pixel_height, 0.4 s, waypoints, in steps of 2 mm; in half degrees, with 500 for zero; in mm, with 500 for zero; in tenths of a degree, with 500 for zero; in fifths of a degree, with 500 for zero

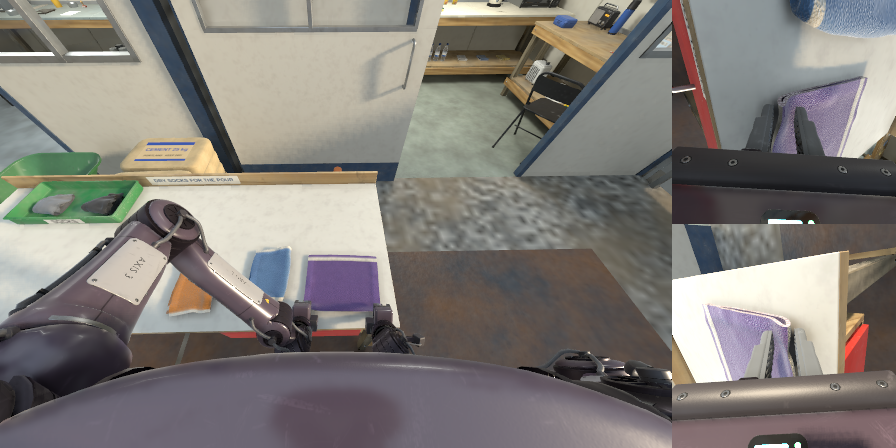R 130 749 190, 3 78 62, -3 62 -78, 22. L -94 749 199, 3 79 62, 4 -62 79, 22. Base. Head 0 54. Camera 1595, 0 81 58, 100 0 0

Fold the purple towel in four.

R376314430495500500500 L305311429496500500500 B500500500
